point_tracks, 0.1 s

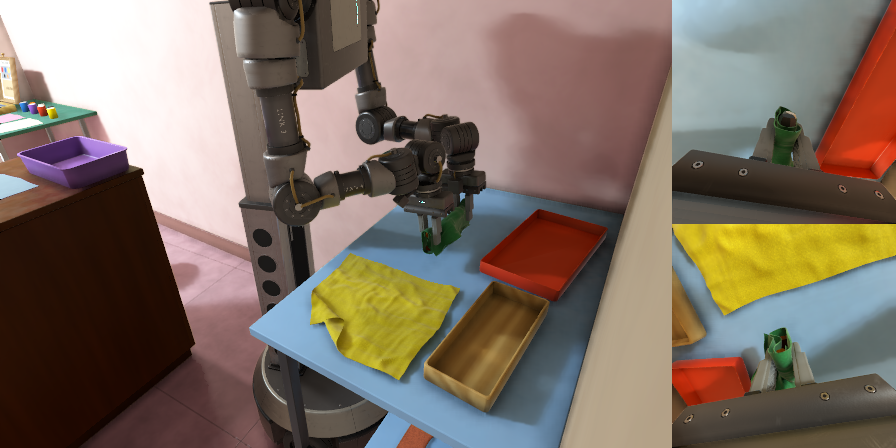R 234 34 1024, 17 90 41, -75 -15 65, 20. L 342 -25 1119, 17 90 40, 74 16 -66, 22. Base. Camera 623, -7 -87 -49
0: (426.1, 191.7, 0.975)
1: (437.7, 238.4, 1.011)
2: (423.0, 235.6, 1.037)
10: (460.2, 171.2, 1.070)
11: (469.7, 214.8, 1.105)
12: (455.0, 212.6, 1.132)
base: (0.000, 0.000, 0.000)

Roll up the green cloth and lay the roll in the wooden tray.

0: (425.7, 191.4, 0.976)
1: (433.4, 237.4, 1.018)
2: (426.0, 236.0, 1.031)
10: (460.6, 170.9, 1.069)
11: (468.9, 214.2, 1.106)
12: (457.1, 212.6, 1.128)
base: (0.000, 0.000, -0.023)
